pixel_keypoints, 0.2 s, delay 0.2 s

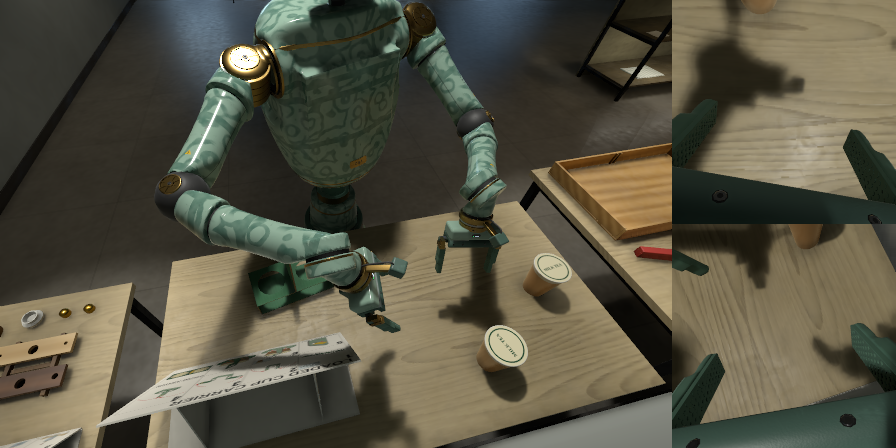R 104 149 628, 56 47 68, 7 79 -61, 110. L 314 106 772, 1 86 51, -100 1 0, 110. Base. Camera 826, -1 -64 -77

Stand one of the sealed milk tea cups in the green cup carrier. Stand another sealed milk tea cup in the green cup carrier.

R520577500 L635500500 B545556535
